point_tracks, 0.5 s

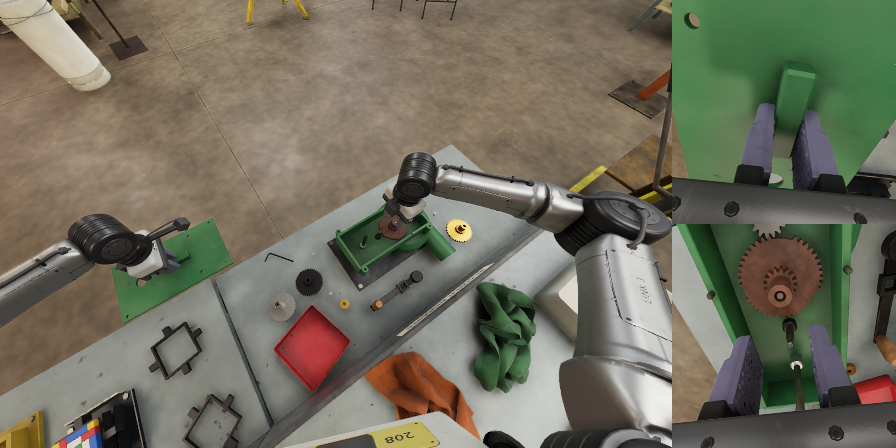R 170 -26 628, 0 43 90, 54 76 -36, 38. L -427 102 570, 0 43 90, 54 76 -36, 18. Base. Camera 753, 0 -43 -90
0: (408.0, 189.5, 0.520)
1: (388.9, 206.2, 0.639)
2: (402.3, 221.7, 0.618)
10: (128.2, 247.3, 0.462)
11: (169.4, 269.0, 0.564)
12: (165.4, 256.9, 0.577)
base: (0.000, 0.000, 0.000)

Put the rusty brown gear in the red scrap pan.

0: (412.8, 188.5, 0.533)
1: (393.3, 204.9, 0.652)
2: (406.5, 220.0, 0.630)
10: (127.1, 246.6, 0.460)
11: (167.6, 265.7, 0.565)
12: (165.5, 259.2, 0.572)
